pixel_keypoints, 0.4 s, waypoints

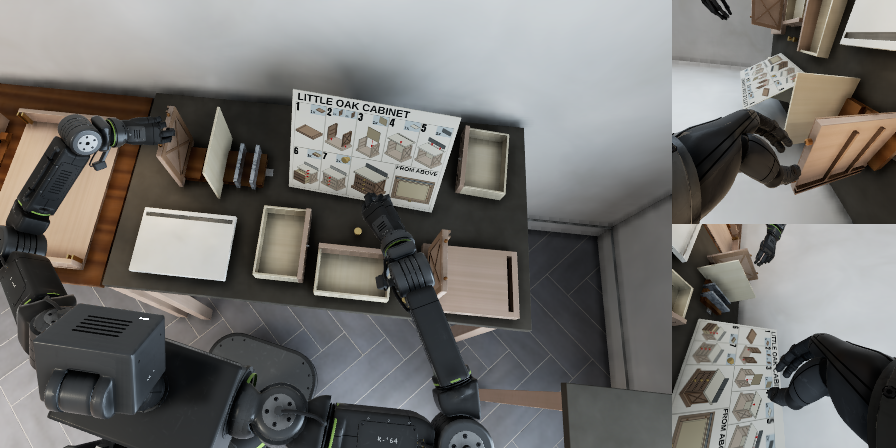R 96 -35 968, 21 -40 89, -72 -68 -14, 21, tips 13 22 105, 19 56 105, 5 56 105, -9 34 56, -18 33 50. L -439 -229 1124, 6 -35 94, -99 -10 3, 25, tips 13 -20 104, 20 -57 105, 5 -58 105, -9 -33 56, -18 -33 50. Base. Camera 2087, 1 -33 -94

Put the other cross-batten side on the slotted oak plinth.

R536508500549483500537466500t500500500i500501500m500500501r500500500l500500500 L302375500314361500335363500t500500500i500499500m500500500r500500500l500500499 B500500500
